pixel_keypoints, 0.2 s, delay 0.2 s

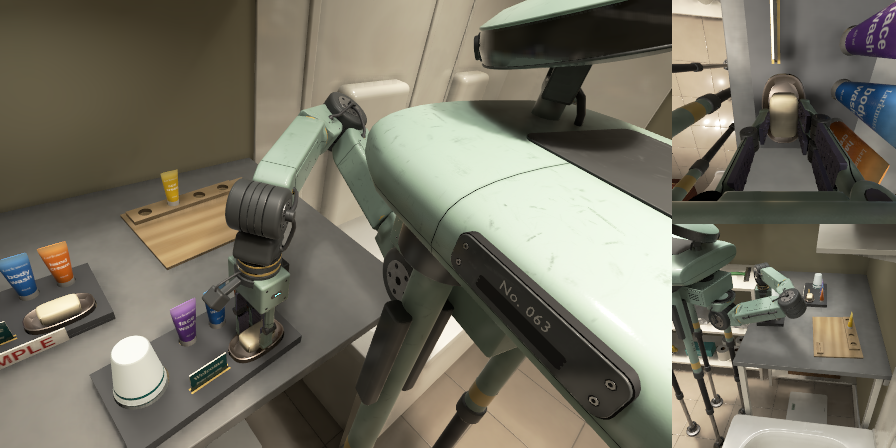R -132 177 611, -14 80 58, -71 -49 50, 34. Base. Camera 1408, 14 -80 -58

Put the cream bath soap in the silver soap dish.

R422580501434676495409637506
